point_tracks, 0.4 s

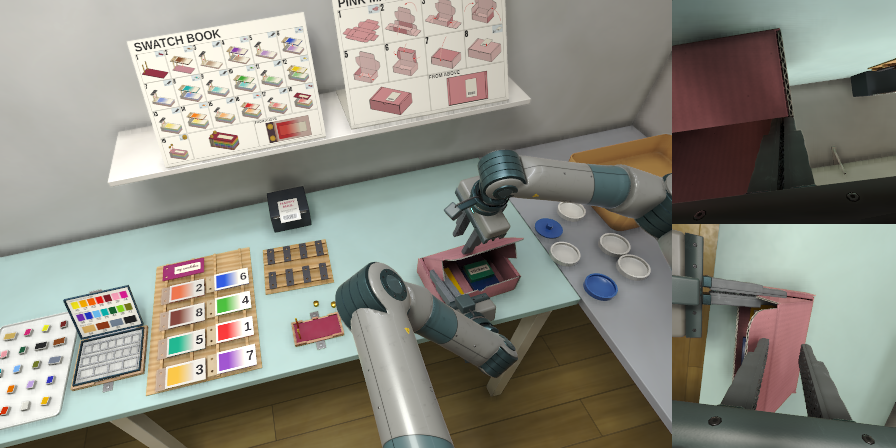R 294 38 966, 1 49 87, -31 -83 46, 36. L 255 130 1064, -27 -53 80, -95 26 -14, 2. Base. Camera 1763, -7 -66 -75
0: (477.5, 213.3, 0.861)
1: (467.9, 250.0, 0.953)
2: (457.1, 229.4, 0.979)
10: (459.0, 306.9, 0.968)
11: (431.1, 275.5, 1.063)
12: (439.1, 273.1, 1.066)
base: (0.000, 0.000, 0.000)

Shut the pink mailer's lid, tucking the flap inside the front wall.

0: (476.9, 213.7, 0.860)
1: (467.1, 250.4, 0.952)
2: (456.4, 229.8, 0.978)
10: (459.1, 307.1, 0.968)
11: (431.6, 275.3, 1.063)
12: (438.9, 273.1, 1.066)
